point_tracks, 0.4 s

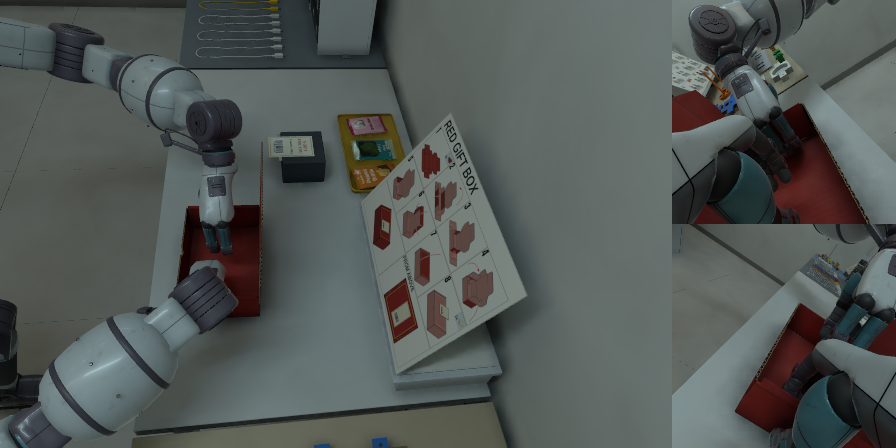R -260 172 1030, -8 63 77, -9 -77 63, 25, tips 22 38 152, 30 82 154, 6 83 154. L -253 26 1080, -7 61 79, -19 -78 59, 31, tips 21 -32 154, 30 -85 155, 6 -84 154. Base. Camera 953, 8 -63 -77
0: (202.2, 273.7, 0.937)
1: (208.4, 315.6, 1.016)
2: (209.9, 296.6, 1.044)
3: (0.022, 0.038, 0.152)
4: (0.030, 0.082, 0.154)
5: (0.006, 0.083, 0.154)
10: (211.5, 199.2, 0.986)
11: (217.7, 225.7, 1.095)
12: (219.0, 244.7, 1.065)
13: (0.021, -0.032, 0.154)
14: (0.030, -0.085, 0.155)
15: (0.006, -0.084, 0.154)
base: (0.000, 0.000, 0.000)

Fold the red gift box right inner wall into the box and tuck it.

0: (202.3, 274.1, 0.939)
1: (208.8, 312.0, 1.022)
2: (209.6, 300.6, 1.039)
3: (0.024, 0.054, 0.148)
4: (0.030, 0.069, 0.151)
5: (0.006, 0.077, 0.153)
10: (218.3, 194.5, 0.973)
11: (224.5, 234.8, 1.064)
12: (227.8, 249.6, 1.025)
13: (0.021, -0.033, 0.154)
14: (0.030, -0.084, 0.154)
